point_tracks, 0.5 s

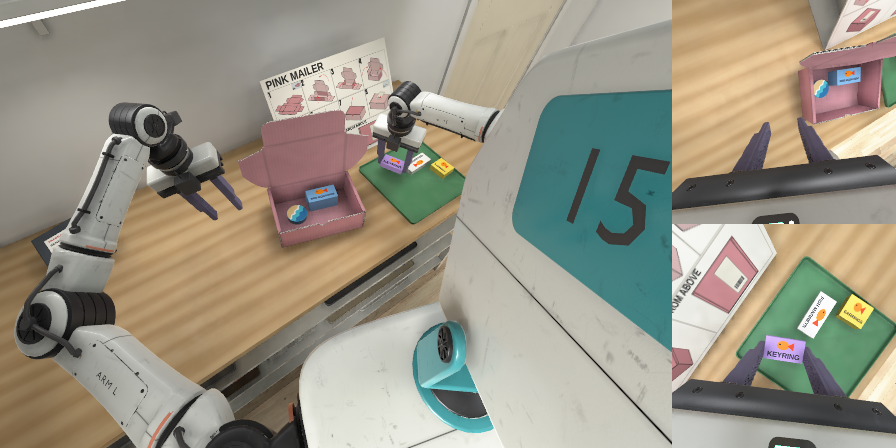R 174 -184 946, 7 38 92, 89 40 -23, 69. L -252 -35 709, 21 47 86, 93 -38 -3, 50. Base. Camera 744, 3 -54 -84
0: (396.9, 137.2, 0.836)
1: (378.8, 157.1, 0.956)
2: (406.1, 167.5, 0.936)
10: (192.0, 176.0, 0.606)
11: (238.4, 201.6, 0.708)
12: (210.0, 213.3, 0.710)
base: (0.000, 0.000, 0.000)

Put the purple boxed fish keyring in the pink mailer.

0: (406.8, 128.3, 0.793)
1: (384.4, 153.2, 0.907)
2: (411.7, 156.9, 0.902)
10: (192.1, 176.0, 0.606)
11: (238.4, 201.6, 0.708)
12: (210.0, 213.3, 0.710)
